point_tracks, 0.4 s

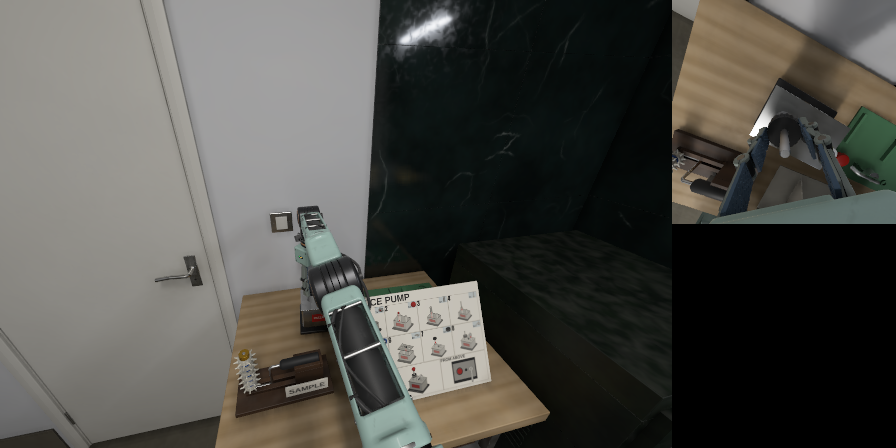R -85 227 909, 0 89 45, 60 -36 72, 52. Base. Camera 754, 0 -90 -43
0: (310.1, 257.7, 0.856)
1: (304.9, 290.5, 0.883)
2: (318.0, 279.9, 0.935)
base: (0.000, 0.000, 0.000)

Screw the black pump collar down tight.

0: (310.4, 257.5, 0.855)
1: (304.0, 291.1, 0.879)
2: (318.8, 279.0, 0.939)
